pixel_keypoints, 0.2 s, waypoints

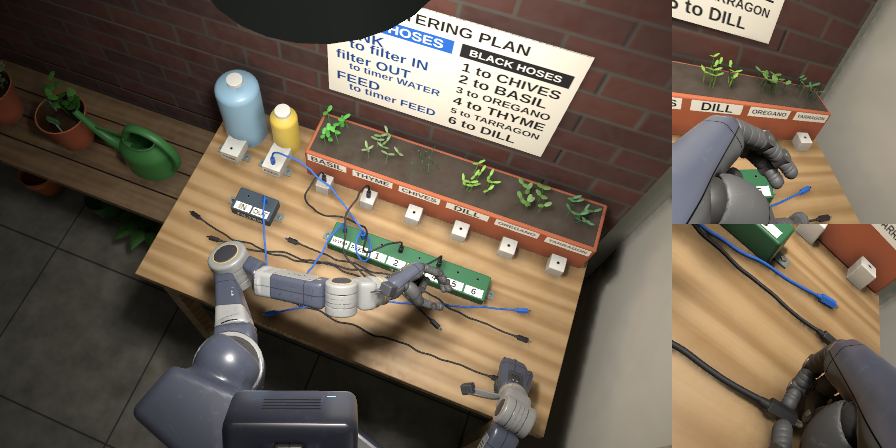R 397 382 1497, 2 42 91, 37 -85 39, 1, tips 17 35 106, 18 58 107, 6 44 66, -10 40 59, -21 40 54. L 225 155 1319, 79 52 31, -38 83 -40, 28, tips 15 -25 125, 23 -68 125, 6 -68 125, -10 -40 66, -21 -39 59. Base. Camera 2372, -2 -42 -91

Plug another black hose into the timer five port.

R677718477664733482665725480t501506497i501494498m500500498r500501498l500501498 L561565500t500500499i500501500m500500500r500500500l500500500 B500500500
